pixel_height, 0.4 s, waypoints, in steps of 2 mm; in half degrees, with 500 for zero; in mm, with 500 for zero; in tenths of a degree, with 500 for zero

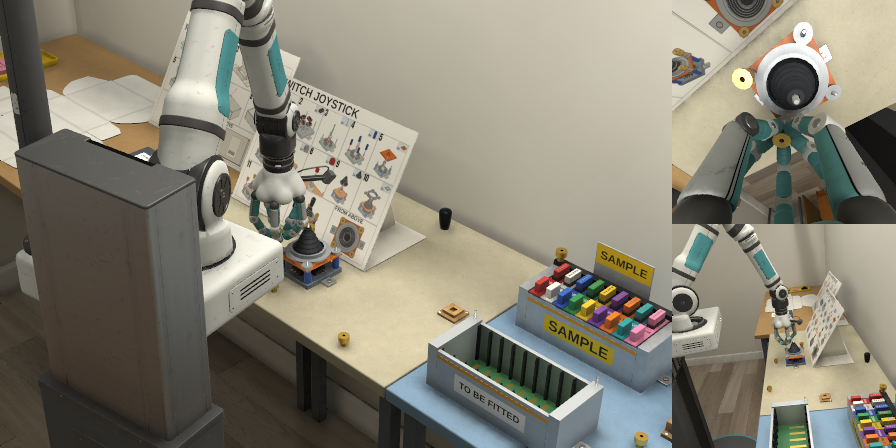R -107 1141 1849, 0 100 1, -70 0 -71, 17, tips 0 -16 146, 13 -5 143, 8 12 146, -11 15 145, -19 -7 145. Base. Camera 2034, 0 52 86, 100 0 0

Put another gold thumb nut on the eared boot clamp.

R281232446500500500484t501506496i496500498m496496497r503495497l506501497
